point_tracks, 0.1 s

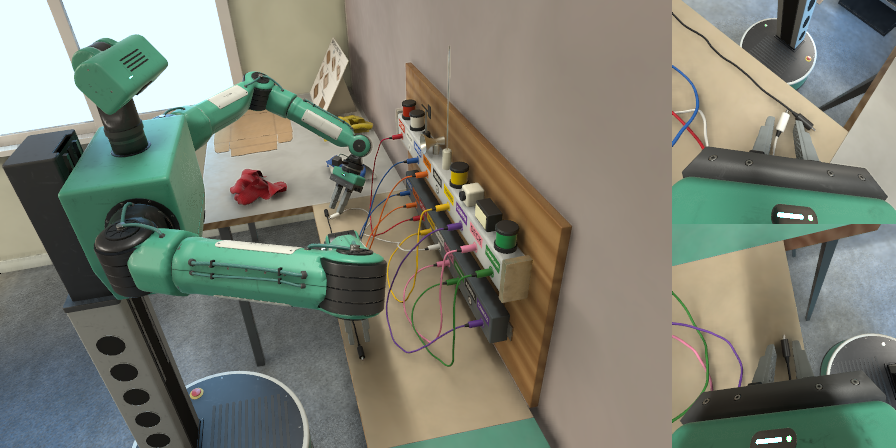R 53 257 1161, 17 99 -2, -98 17 -7, 24. L 2 -54 1643, -36 91 18, -63 -38 68, 28. Base. Camera 913, -10 -82 -56
0: (349.2, 284.3, 1.163)
1: (367.8, 334.8, 1.162)
2: (348.6, 338.3, 1.159)
10: (349.4, 171.2, 1.621)
11: (331.0, 203.4, 1.659)
12: (340.5, 208.9, 1.626)
base: (0.000, 0.000, 0.000)

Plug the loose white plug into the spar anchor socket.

0: (349.1, 284.1, 1.163)
1: (367.7, 334.6, 1.162)
2: (348.5, 338.2, 1.159)
10: (349.6, 171.7, 1.618)
11: (331.0, 203.5, 1.659)
12: (340.1, 209.2, 1.625)
